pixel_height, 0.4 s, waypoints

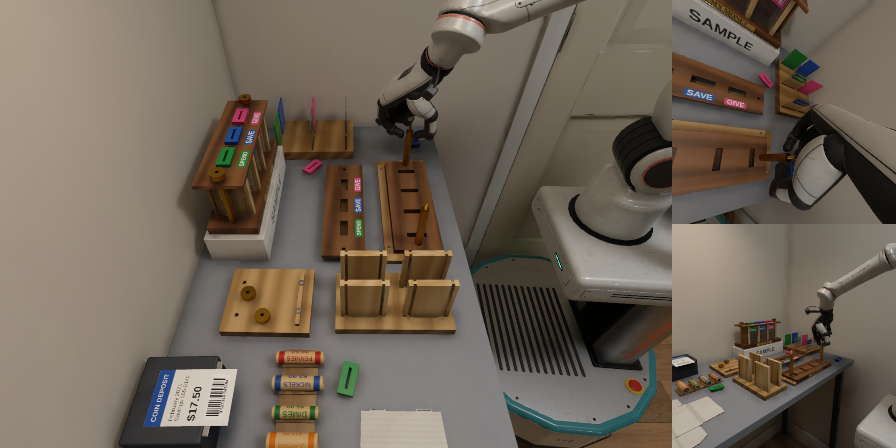R 163 517 753, 29 96 7, -80 20 57, 12, tips 25 43 155, 25 90 157, 9 62 105, -14 57 94, -30 55 84. Base. Camera 620, -2 73 68, 100 3 0

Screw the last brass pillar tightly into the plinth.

R408136104499443501499t500499500i500500500m500500500r500501500l501500500 B500500500
